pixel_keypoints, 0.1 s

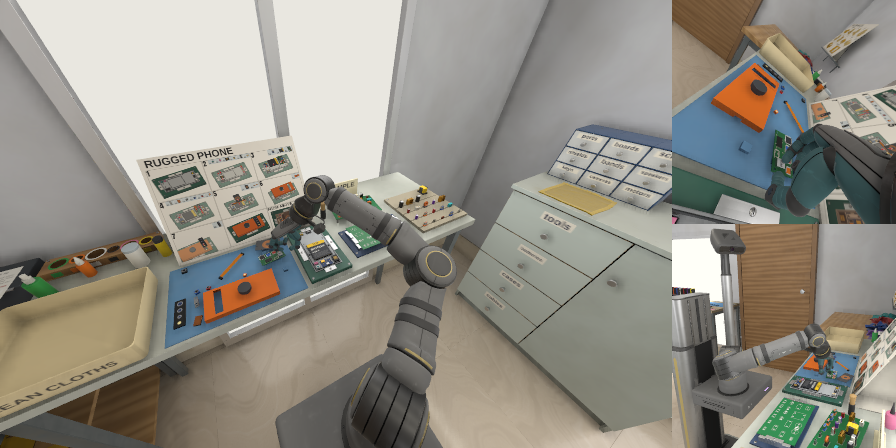R -143 77 650, 0 78 63, -99 9 -11, 7, tips 15 25 90, 15 53 92, 5 37 62. Base. Camera 1352, 0 -78 -63

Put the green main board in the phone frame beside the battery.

R437489509448536510442539507t500499501i500500500m500500500 B500500500
